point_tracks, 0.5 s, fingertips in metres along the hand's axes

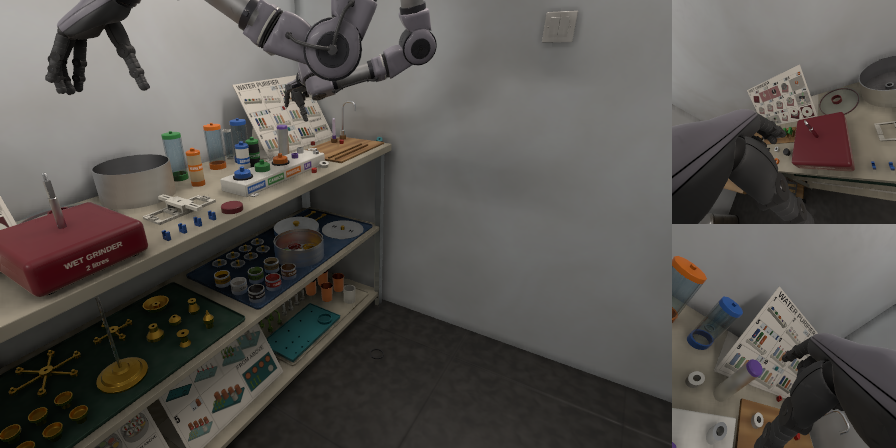R -136 -395 1429, 3 67 74, -54 -61 58, 71, tips 15 -13 123, 26 105 125, 5 43 74, -11 40 66, -27 37 60. L -379 -232 682, 3 90 42, 100 -2 -4, 96, tips 15 12 123, 26 -105 124, 5 -106 125, -16 -106 122, -40 -102 103. Base. Camera 1252, -3 -91 -42
0: (292.3, 77.0, 1.340)
1: (302.5, 115.4, 1.402)
2: (289.7, 103.5, 1.455)
3 thumb: (0.015, -0.013, 0.123)
4 index: (0.026, 0.105, 0.125)
5 middle: (0.005, 0.043, 0.074)
6 ring: (-0.011, 0.040, 0.066)
7 little: (-0.027, 0.037, 0.060)
10: (85.9, 1.2, 0.631)
11: (141.2, 82.1, 0.680)
12: (72.7, 84.3, 0.684)
13 thumb: (0.015, 0.012, 0.123)
14 index: (0.026, -0.105, 0.124)
15 middle: (0.005, -0.106, 0.125)
16 ring: (-0.016, -0.106, 0.122)
17 little: (-0.040, -0.102, 0.103)
base: (0.000, 0.000, 0.000)

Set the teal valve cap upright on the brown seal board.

0: (292.3, 77.2, 1.340)
1: (302.5, 115.5, 1.402)
2: (289.8, 103.7, 1.455)
4 index: (0.026, 0.105, 0.124)
7 little: (-0.027, 0.037, 0.059)
10: (86.0, 1.3, 0.631)
11: (141.3, 82.2, 0.680)
12: (72.8, 84.3, 0.684)
base: (-0.005, -0.013, -0.048)
